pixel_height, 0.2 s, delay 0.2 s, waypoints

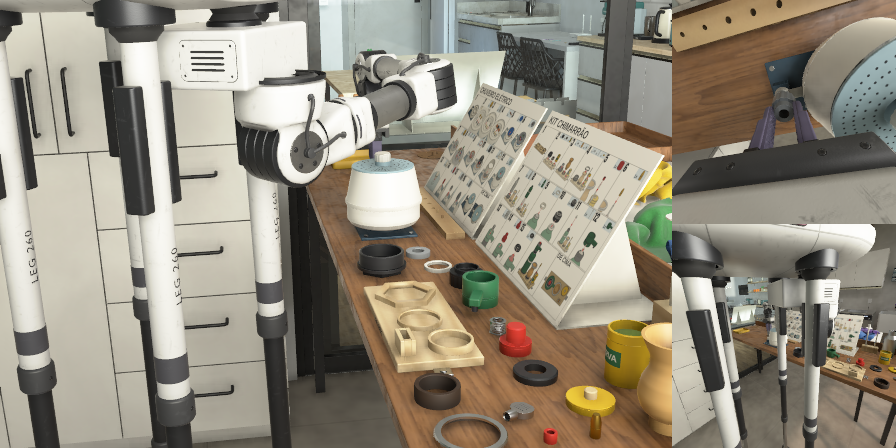R 77 411 1774, 1 100 -1, 12 -1 -99, 25. Base. Camera 527, -1 29 96, 100 3 0

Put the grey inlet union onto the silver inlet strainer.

R373167110502499502491 B500500500
